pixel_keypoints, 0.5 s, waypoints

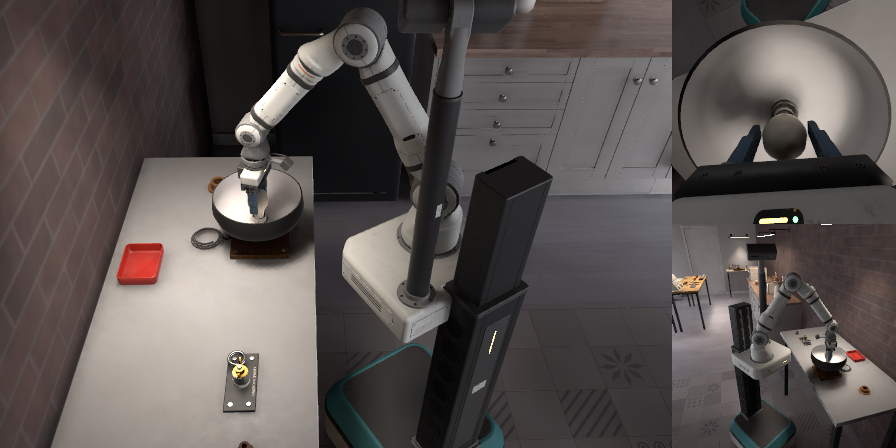R -206 -61 1641, -2 75 67, -23 65 -73, 66. Base. Camera 1191, 2 -75 -67

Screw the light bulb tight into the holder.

R419410501417453496428476505 B500500500
